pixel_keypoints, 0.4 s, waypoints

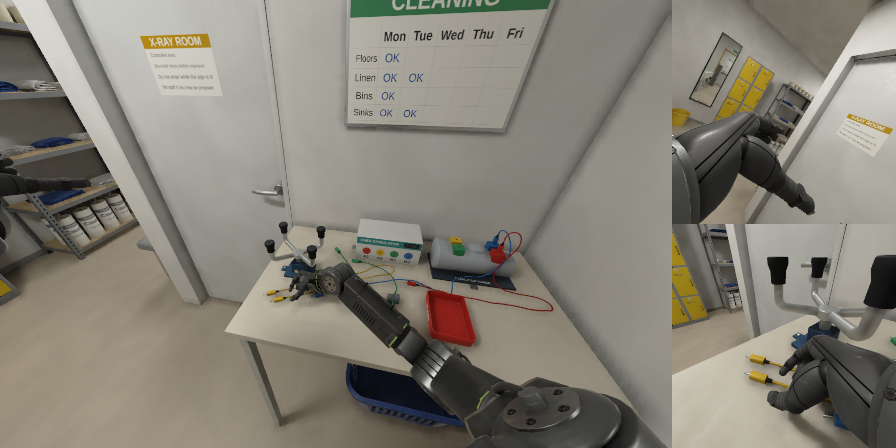R -138 219 705, -61 75 26, -29 -52 80, 14, tips 13 21 104, 13 58 105, 6 37 62, -8 34 55, -18 33 50. L -401 -67 305, 2 -39 92, 97 23 7, 81, tips 13 10 103, 18 -89 104, 3 -89 105, -11 -90 102, -24 -88 86. Base. Head -28 33. Camera 604, 0 -84 -55

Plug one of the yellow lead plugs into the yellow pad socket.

R466567519445614513444598523t500500500i500501500m500500500r500500500l501500499 L094463500 B500500500 E501501
